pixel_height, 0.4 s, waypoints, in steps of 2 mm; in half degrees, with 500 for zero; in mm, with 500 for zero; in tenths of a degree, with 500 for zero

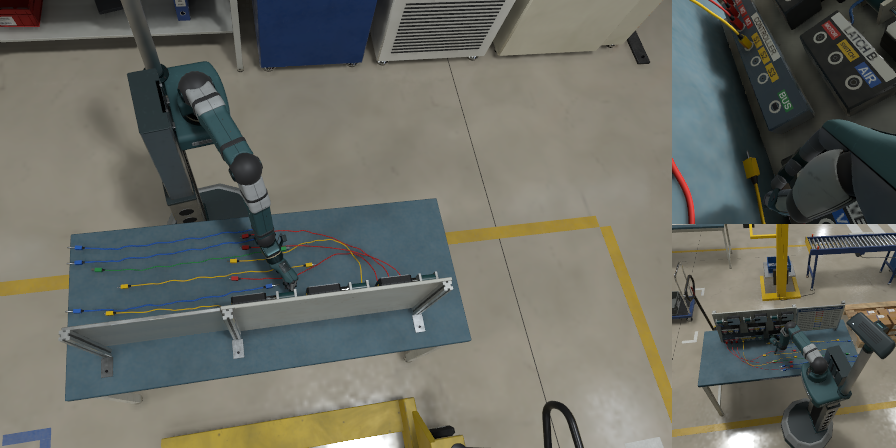R 28 1864 480, 3 92 -39, 69 -30 -66, 0, tips 15 37 125, 16 55 126, 6 43 75. Base. Camera 2802, 10 92 37, 99 -11 0

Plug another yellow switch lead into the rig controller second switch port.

R292291463476470531500t500500500i500500500m500500500 B500500500
